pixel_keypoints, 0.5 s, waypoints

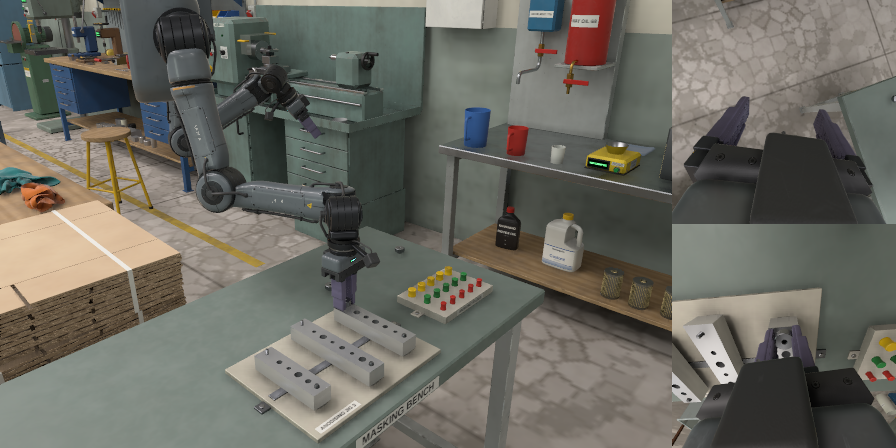R 19 169 1245, 2 92 39, 63 -31 71, 24. L -79 -314 1870, 56 69 46, 28 37 -89, 94. Base. Camera 1526, -2 -92 -39

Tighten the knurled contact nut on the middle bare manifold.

R507540500497618501517607499 L454316500 B500500500
